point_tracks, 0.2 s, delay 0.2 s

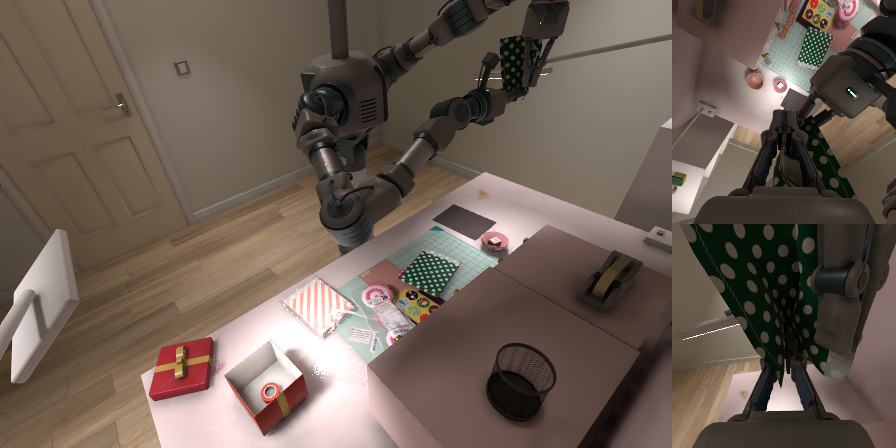R 435 -318 797, 86 -39 32, 49 49 -72, 2. L 423 -315 730, 9 80 60, -90 -19 39, 2. Base. Camera 817, -9 -80 -60
0: (481.6, 102.9, 0.758)
1: (514.1, 88.3, 0.805)
2: (522.2, 90.1, 0.789)
10: (545.0, 13.3, 0.658)
11: (523.9, 77.8, 0.734)
12: (535.1, 78.0, 0.725)
base: (0.000, 0.000, 0.000)

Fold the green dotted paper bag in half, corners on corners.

0: (470.5, 103.0, 0.763)
1: (503.7, 88.6, 0.810)
2: (510.9, 90.3, 0.795)
10: (545.5, 13.5, 0.657)
11: (524.8, 78.4, 0.731)
12: (534.7, 77.8, 0.728)
